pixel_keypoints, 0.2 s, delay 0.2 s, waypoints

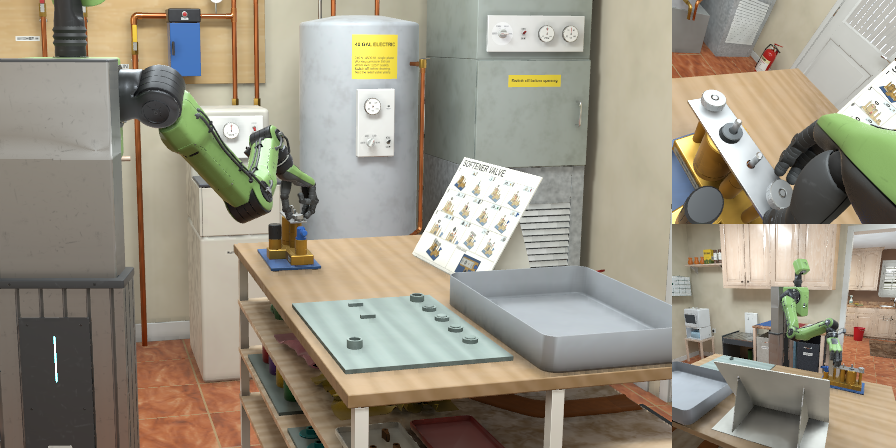R -101 -27 2582, 0 98 18, 79 -11 60, 35, tips 15 22 124, 23 72 125, 6 72 125, -10 40 66. Base. Camera 1401, 0 -98 -18

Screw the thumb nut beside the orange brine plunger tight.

R457415503454485501467482501t500502500i500498500m500498500r500500501 B500500500
